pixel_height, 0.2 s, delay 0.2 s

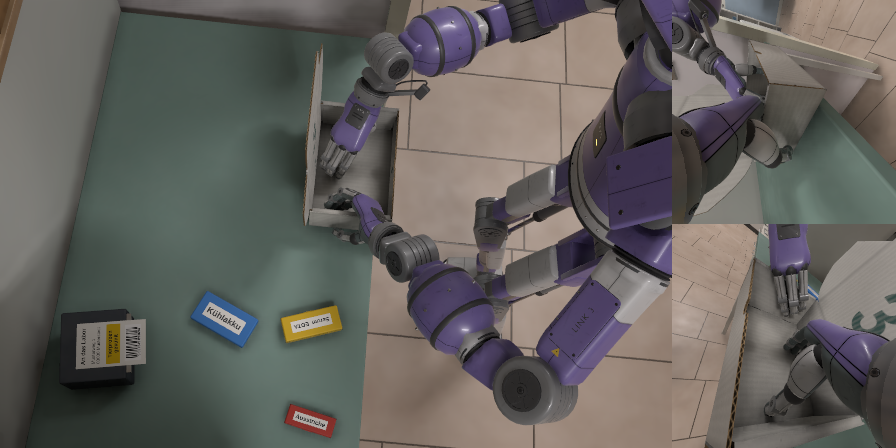R 106 1339 639, -7 100 3, -50 -1 -87, 90, tips 13 -6 124, 20 99 125, 3 99 125, -13 99 122. L 79 1319 475, -67 74 3, -8 -3 -100, 32, tips 16 -40 121, 21 -89 126, 4 -85 125, -12 -83 122. Base. Camera 1354, 5 94 34, 100 -6 0

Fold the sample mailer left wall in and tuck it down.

R351153001501499498496t501504501i501498500m501499501r500500500 L336227034500500500478t500492497i500512499m500505499r500504499 B500500500
